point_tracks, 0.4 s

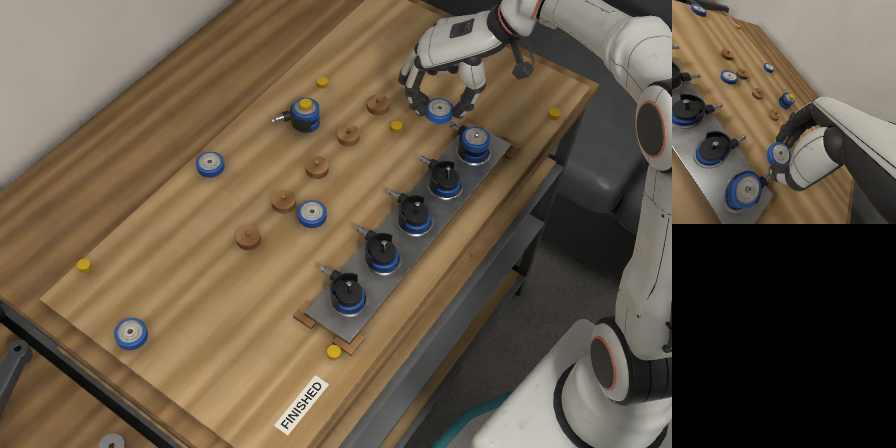R 183 -208 1472, 0 57 82, -97 -21 14, 41, tips 21 35 177, 34 97 178, 9 98 178, -14 60 80, -31 60 72. Base. Camera 1190, -1 -58 -82
0: (447.2, 54.1, 1.373)
1: (456.9, 107.5, 1.468)
2: (422.4, 101.0, 1.477)
3: (0.021, 0.035, 0.177)
4: (0.034, 0.097, 0.178)
5: (0.009, 0.098, 0.178)
6: (-0.014, 0.060, 0.080)
7: (-0.031, 0.060, 0.072)
base: (0.000, 0.000, 0.000)

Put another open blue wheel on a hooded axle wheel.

0: (456.2, 78.9, 1.313)
1: (462.0, 132.8, 1.407)
2: (434.5, 127.2, 1.415)
3: (0.023, 0.050, 0.174)
4: (0.033, 0.090, 0.176)
5: (0.009, 0.091, 0.176)
6: (-0.014, 0.062, 0.079)
7: (-0.030, 0.059, 0.073)
